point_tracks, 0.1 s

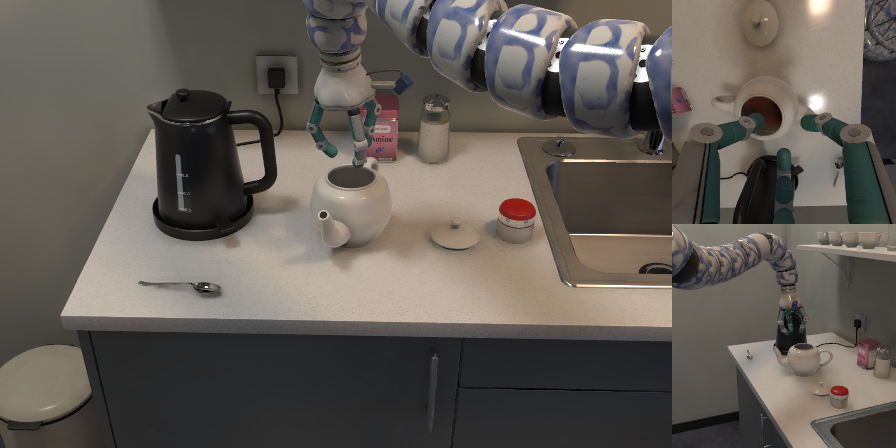R 24 -116 1264, 11 78 61, -67 51 -54, 47, tips 0 -33 146, 26 15 146, -26 15 146. Camera 1713, -1 -83 -56
0: (342.3, 80.4, 1.191)
1: (364.2, 139.1, 1.282)
2: (336.1, 158.8, 1.246)
3: (0.000, -0.033, 0.146)
4: (0.026, 0.015, 0.146)
5: (-0.026, 0.015, 0.146)

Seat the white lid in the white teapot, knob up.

0: (387.6, 84.8, 1.215)
1: (406.3, 142.7, 1.307)
2: (375.7, 163.1, 1.266)
3: (0.000, -0.036, 0.147)
4: (0.031, 0.018, 0.147)
5: (-0.031, 0.018, 0.147)
